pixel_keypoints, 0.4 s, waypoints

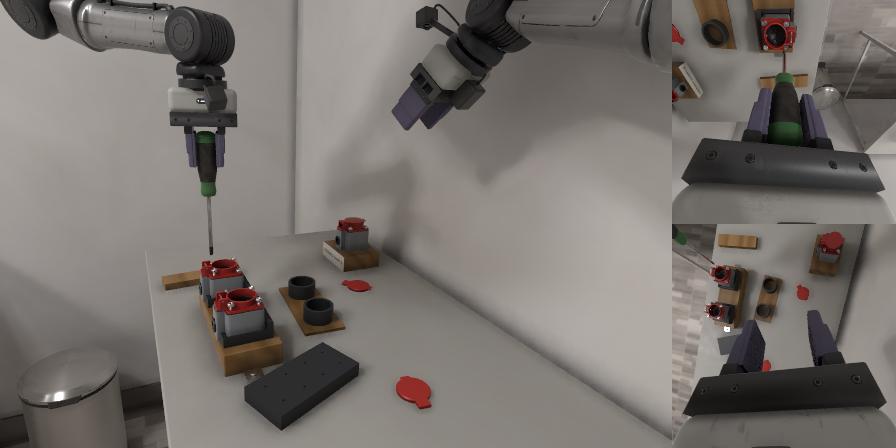R 120 -163 623, -51 55 66, 70 -19 69, 50. L -203 -104 654, -5 95 31, -97 4 -25, 29. Base. Camera 372, 4 -95 -30

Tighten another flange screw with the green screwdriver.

R637237500 L372279506371401499379398508 B500500500
